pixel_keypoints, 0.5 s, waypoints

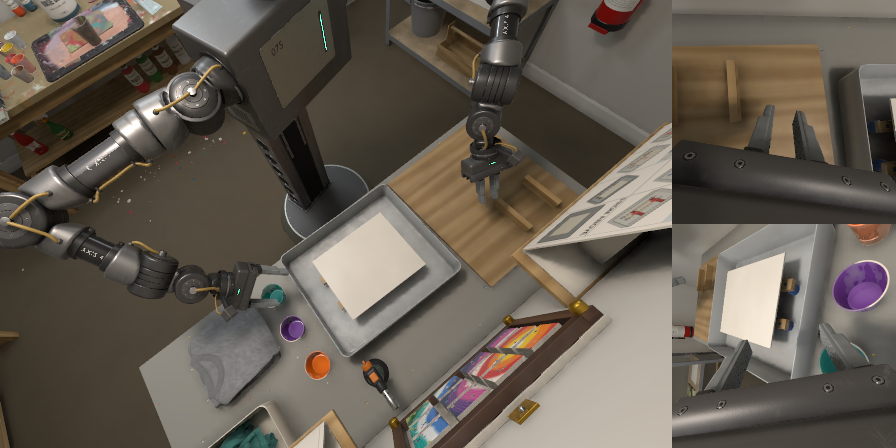R -150 166 787, 84 15 52, -33 90 27, 84. L 405 -74 806, 31 79 53, -93 37 -1, 24. Base. Camera 915, -14 -37 -92

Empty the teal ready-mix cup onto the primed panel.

R376579596423572623411625547 L648396500 B500500500
